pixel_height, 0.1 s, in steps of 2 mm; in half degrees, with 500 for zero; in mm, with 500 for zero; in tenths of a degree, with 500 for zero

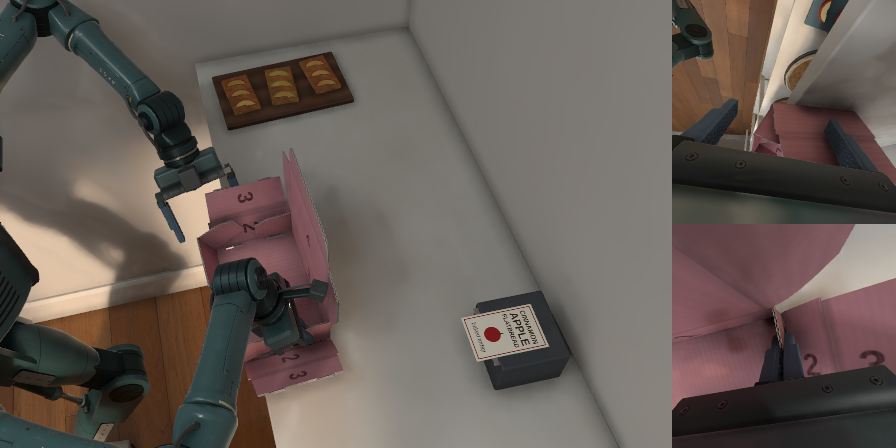R -59 1042 560, 39 92 10, 26 -1 -96, 2. L -229 1028 780, 33 82 -47, 92 -17 36, 110. Base. Camera 1932, -1 80 60, 100 1 0

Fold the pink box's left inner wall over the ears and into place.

R305340437498500499498 L213225455511488485500 B500500500
